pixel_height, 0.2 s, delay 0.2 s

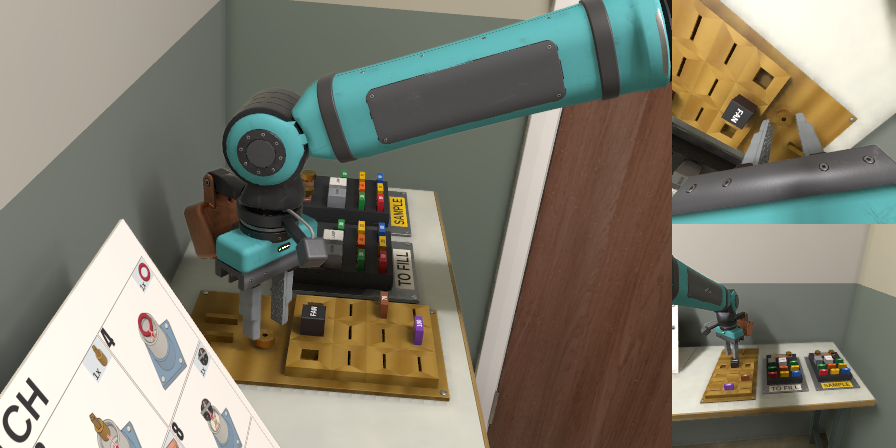R -46 478 668, 0 100 0, -66 0 -75, 34. Camera 521, 3 46 89, 100 -7 0

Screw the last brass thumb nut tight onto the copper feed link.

R264334021500500500500
